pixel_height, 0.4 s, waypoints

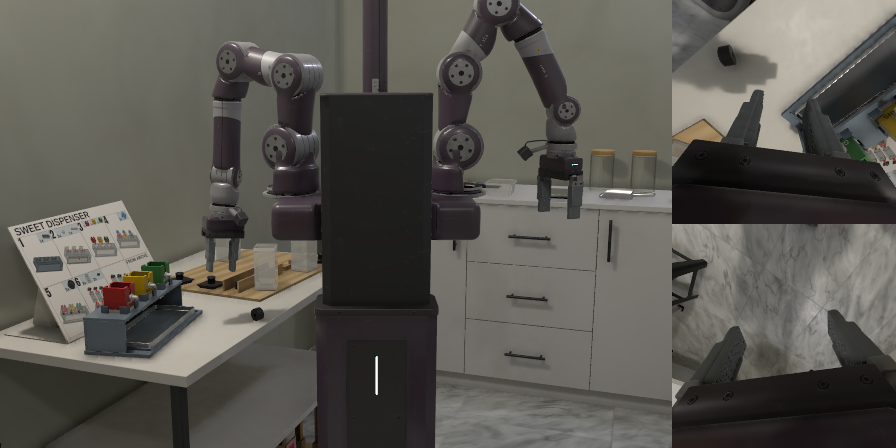R 501 293 1689, 0 100 0, -37 0 93, 94. L -286 446 1804, -8 100 -5, -90 -10 -42, 46. Base. Camera 592, 0 19 98, 100 1 0

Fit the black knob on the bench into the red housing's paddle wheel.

R557209299500500500500 L232271128501550490500 B500500500
